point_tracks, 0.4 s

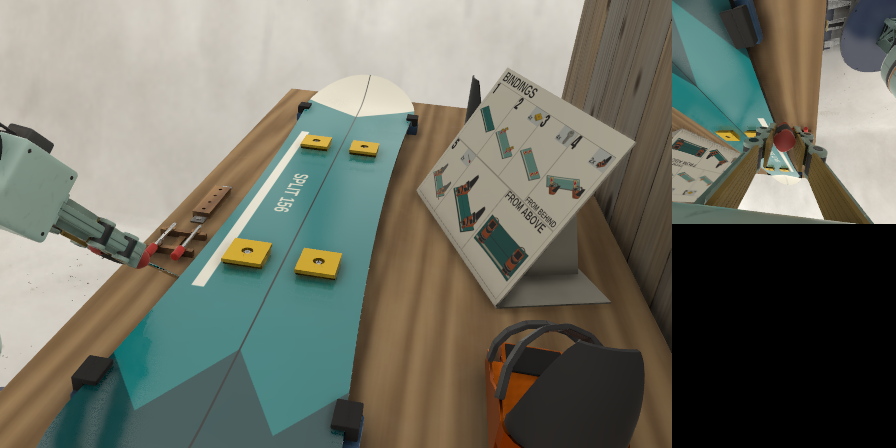R -282 28 786, 27 35 90, -90 -25 37, 32. Base. Camera 483, 7 -89 -46
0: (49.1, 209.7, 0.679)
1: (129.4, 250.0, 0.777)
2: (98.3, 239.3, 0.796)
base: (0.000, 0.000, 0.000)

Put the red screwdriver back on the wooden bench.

0: (40.5, 236.6, 0.676)
1: (119.2, 273.4, 0.775)
2: (93.1, 263.9, 0.791)
